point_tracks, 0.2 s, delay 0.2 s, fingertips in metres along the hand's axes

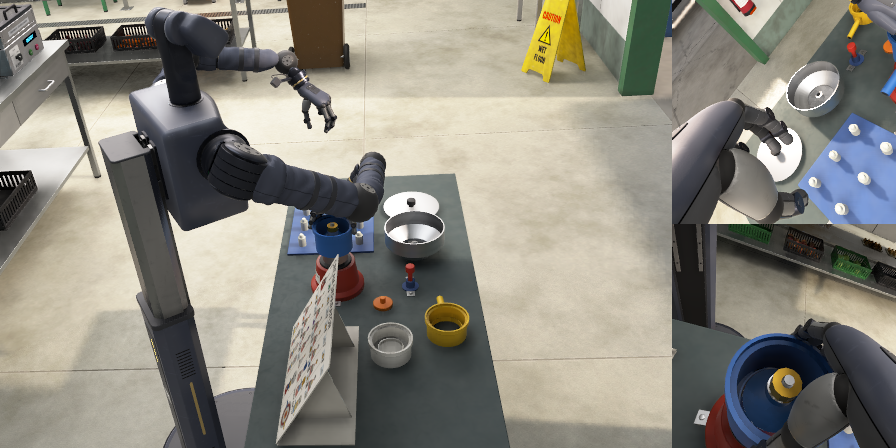R -6 15 2026, -2 96 29, -97 -9 23, 96, tips 16 -12 122, 21 116 117, 4 110 123, -12 108 120, -29 106 101. L -56 -309 2221, 6 84 53, -90 -19 40, 47, tips 15 -15 124, 24 -78 126, 6 -78 126, -10 -40 66, -21 -39 60. Base. Camera 1336, -7 -83 -55
0: (334.0, 187.8, 1.991)
1: (352.6, 230.1, 2.013)
2: (313.7, 226.3, 2.040)
3 thumb: (0.016, -0.012, 0.122)
4 index: (0.021, 0.116, 0.117)
5 middle: (0.004, 0.110, 0.123)
6 ring: (-0.012, 0.108, 0.120)
7 little: (-0.029, 0.106, 0.101)
10: (314.4, 89.6, 2.157)
11: (308.0, 124.0, 2.235)
12: (326.8, 126.8, 2.207)
13 thumb: (0.015, -0.015, 0.124)
14 index: (0.024, -0.078, 0.126)
15 middle: (0.006, -0.078, 0.126)
16 ring: (-0.010, -0.040, 0.066)
17 little: (-0.021, -0.039, 0.060)
base: (0.000, 0.000, 0.000)

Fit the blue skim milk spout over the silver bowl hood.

0: (335.0, 201.3, 2.016)
1: (353.3, 242.9, 2.037)
2: (315.2, 239.0, 2.064)
3 thumb: (0.010, 0.005, 0.124)
4 index: (0.020, 0.103, 0.122)
5 middle: (0.005, 0.095, 0.125)
6 ring: (-0.011, 0.100, 0.123)
10: (314.4, 89.6, 2.157)
11: (308.0, 124.0, 2.234)
12: (326.8, 126.8, 2.207)
16 ring: (-0.010, -0.040, 0.065)
